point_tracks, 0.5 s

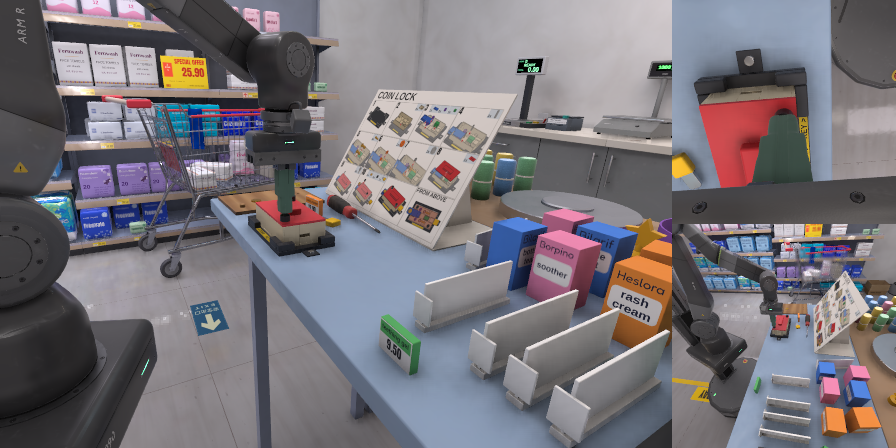R -85 -32 648, -3 94 33, -88 14 -45, 0. Base. Camera 266, 3 -94 -33
0: (282.7, 130.7, 0.608)
1: (289.5, 203.3, 0.652)
2: (278.3, 204.7, 0.643)
base: (0.000, 0.000, 0.000)

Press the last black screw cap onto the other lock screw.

0: (282.4, 134.6, 0.610)
1: (289.3, 206.8, 0.654)
2: (278.1, 208.2, 0.645)
